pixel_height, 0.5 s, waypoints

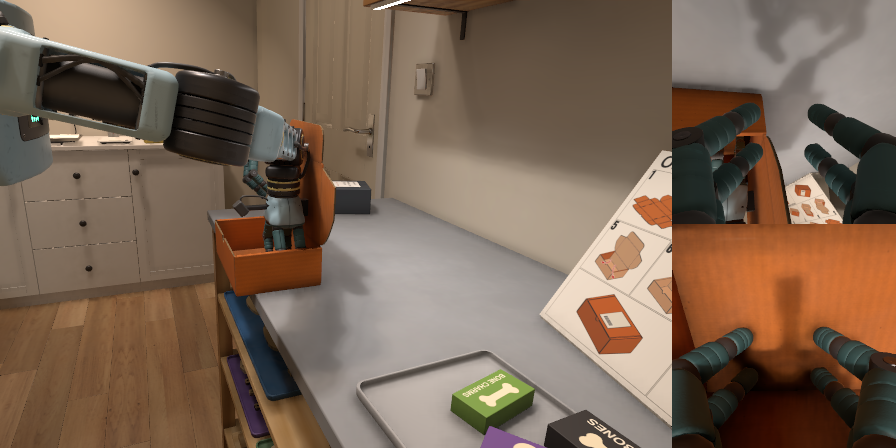R -90 317 811, 0 100 0, -37 -1 93, 44, tips 19 -31 131, 19 30 131, -19 30 131, -19 -30 131. L -134 216 1027, 41 87 -28, 78 -17 60, 35, tips 18 25 131, 19 -26 131, -19 -25 131, -19 25 131. Base. Camera 335, 1 28 96, 100 -3 0

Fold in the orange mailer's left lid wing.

R284265011501509500499t500501500i500501500m500500500r500499501 L252194115506506485499i500500500m500500499r500501500 B500500500
